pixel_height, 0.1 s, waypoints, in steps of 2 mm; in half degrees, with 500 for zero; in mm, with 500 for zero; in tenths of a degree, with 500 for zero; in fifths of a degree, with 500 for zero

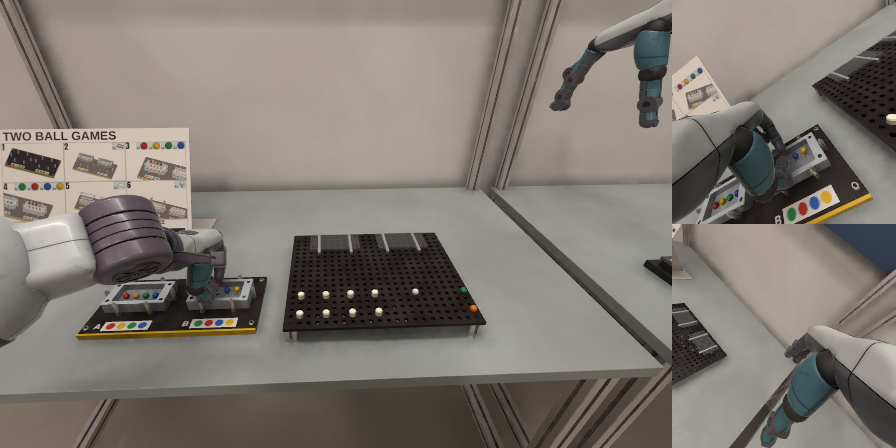R 455 108 565, 0 100 0, -39 0 92, 119, tips 21 -14 152, 30 130 154, 6 130 155. L -230 410 450, 0 99 13, 5 13 -99, 0, tips 24 -44 134, 27 -73 135, 9 -55 83. Base. Head -23 31. Camera 1246, 0 52 86, 100 0 0

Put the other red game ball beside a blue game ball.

R600107569500500500500t500500500 L214286417500500501504t500503500i499497500m500500501 B500500500 E501504
